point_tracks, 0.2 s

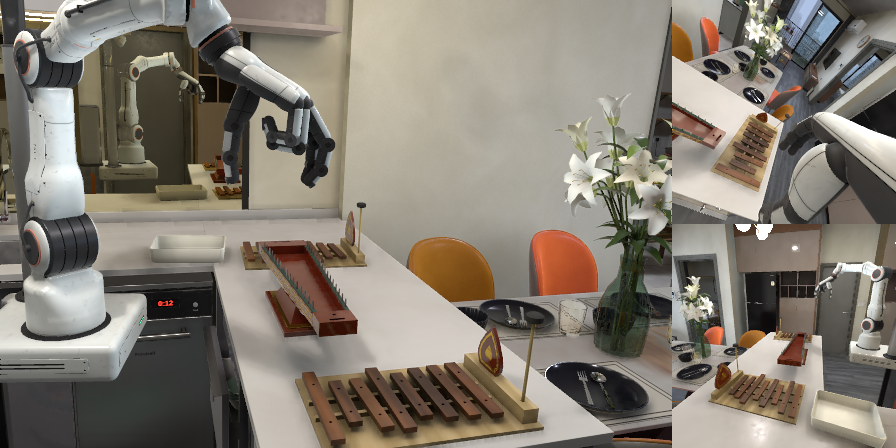R -99 -81 889, -5 97 24, 99 1 16, 99, tips 22 2 177, 34 121 178, 9 124 178, -14 57 94, -30 56 85. Base. Camera 589, 5 -97 -24
0: (274.2, 94.7, 0.861)
1: (234.7, 171.1, 0.880)
2: (309.8, 172.7, 0.899)
3: (0.022, 0.002, 0.177)
4: (0.034, 0.121, 0.178)
5: (0.009, 0.124, 0.178)
6: (-0.014, 0.057, 0.094)
7: (-0.030, 0.056, 0.085)
base: (0.000, 0.000, 0.000)

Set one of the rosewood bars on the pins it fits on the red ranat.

0: (285.2, 112.1, 0.873)
1: (253.7, 187.9, 0.893)
2: (314.9, 187.6, 0.911)
3: (0.022, 0.014, 0.177)
4: (0.034, 0.110, 0.178)
5: (0.009, 0.112, 0.178)
6: (-0.014, 0.057, 0.093)
7: (-0.030, 0.055, 0.085)
